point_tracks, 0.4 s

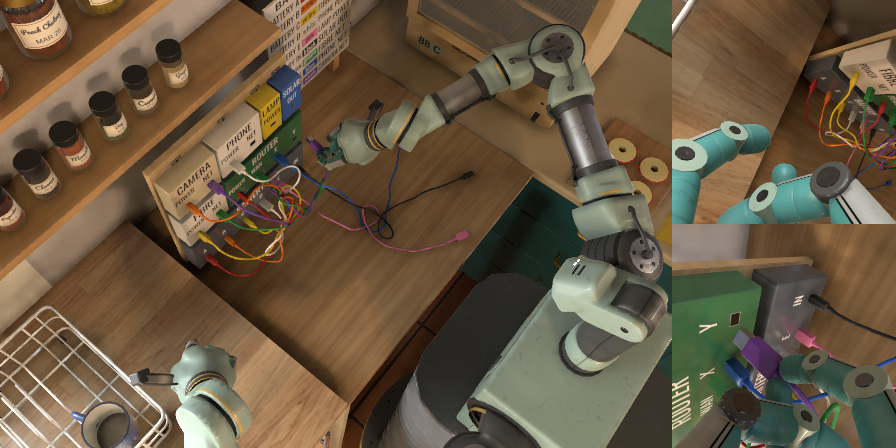R -25 -149 1369, -65 12 75, 42 88 22, 14, tips 0 28 101, 9 1 144, -8 1 144. L -223 204 1051, -29 -17 94, -33 -91 -27, 29, tips 0 -29 102, 17 -9 146, -17 -9 146. Base. Camera 1333, 2 -45 -89
0: (362.7, 138.7, 1.280)
1: (319.7, 143.9, 1.365)
2: (326.7, 158.7, 1.373)
3: (0.000, 0.028, 0.101)
4: (0.009, 0.001, 0.144)
5: (-0.008, 0.001, 0.144)
10: (203.6, 380.4, 0.938)
11: (189.8, 337.4, 1.044)
12: (201.5, 363.5, 1.057)
13: (0.000, -0.029, 0.102)
14: (0.017, -0.009, 0.146)
15: (-0.017, -0.009, 0.146)
base: (0.000, 0.000, 0.000)

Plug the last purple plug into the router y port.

0: (348.3, 135.6, 1.275)
1: (313.2, 143.9, 1.373)
2: (322.3, 155.2, 1.381)
4: (-0.005, -0.001, 0.136)
5: (0.006, -0.002, 0.136)
10: (203.4, 380.5, 0.938)
11: (189.7, 337.4, 1.044)
12: (201.5, 363.6, 1.057)
14: (0.016, -0.009, 0.146)
15: (-0.017, -0.010, 0.146)
